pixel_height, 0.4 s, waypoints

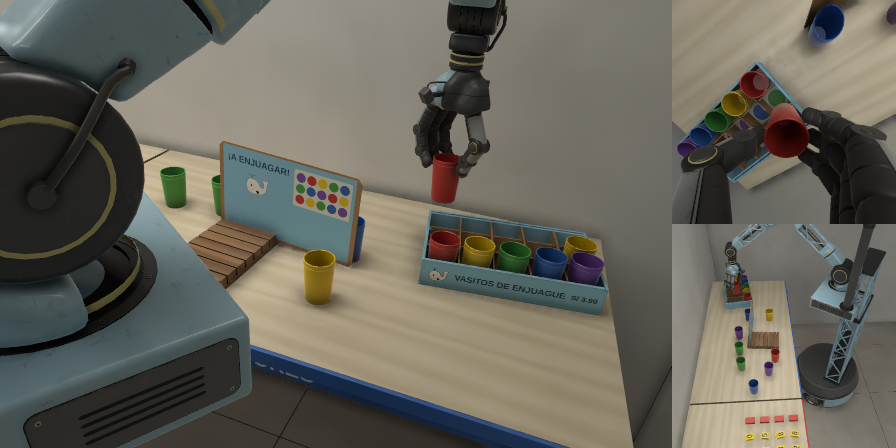R 244 363 936, 0 100 0, -53 0 85, 51, tips 0 -36 175, 30 31 177, 0 39 178, -30 31 177. Base. Camera 584, 3 49 87, 100 -5 0

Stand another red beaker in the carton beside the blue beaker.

R527175214500500500486t500506499i500500500m500491499r500500500 B500500500
